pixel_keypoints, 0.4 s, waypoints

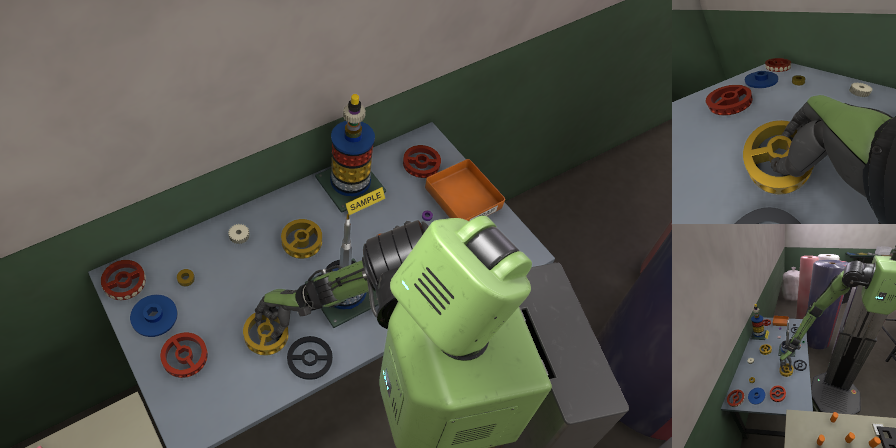R -169 256 1734, -36 82 45, -76 -53 37, 18, tips 15 24 124, 16 70 125, 6 43 73, -10 41 64. Base. Camera 1590, 2 -58 -81

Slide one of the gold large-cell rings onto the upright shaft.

R444584483433647485426639482t501521494i502479494m500500496r500500496 B500500500
